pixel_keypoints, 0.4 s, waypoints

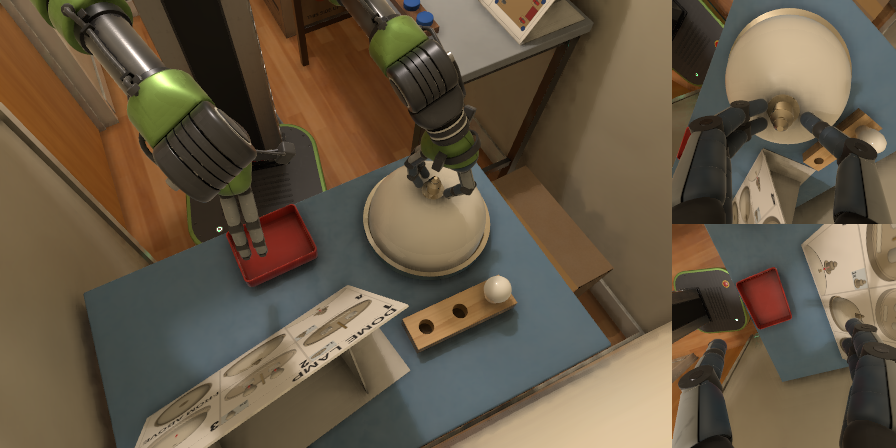R -130 -28 696, 5 46 89, 20 87 -46, 126, tips 0 -75 146, 12 74 147, -12 74 147. L 175 -70 836, 0 42 91, 82 51 -24, 35, tips 0 27 145, 12 -26 146, -12 -25 147. Base. Camera 868, -5 -46 -89

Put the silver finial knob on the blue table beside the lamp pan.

R390399500405411500416537500 L613381500611450501585429499t500498500i500503500m500503500 B500500500
